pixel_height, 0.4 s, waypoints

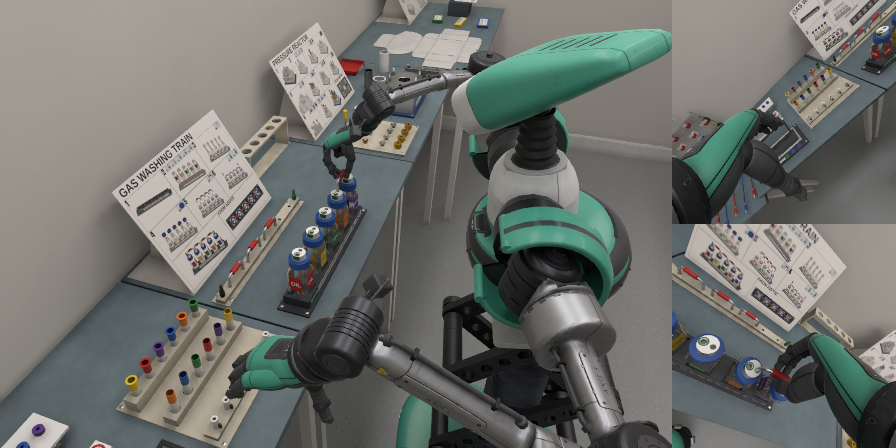R 1 729 1144, 8 100 0, -92 7 39, 10, tips 15 33 125, 24 58 125, 6 59 125, -10 41 58, -22 41 52. L -74 610 415, 1 100 0, 86 -1 -50, 96, tips 15 12 123, 21 -106 124, 4 -106 125, -13 -107 122, -28 -104 102. Base. Camera 908, -1 62 79, 100 2 0

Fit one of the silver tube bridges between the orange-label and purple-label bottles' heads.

R340172178500499501503t500499500i500502501m500502501r500500500l500500500 L287394298500500500500 B500500500
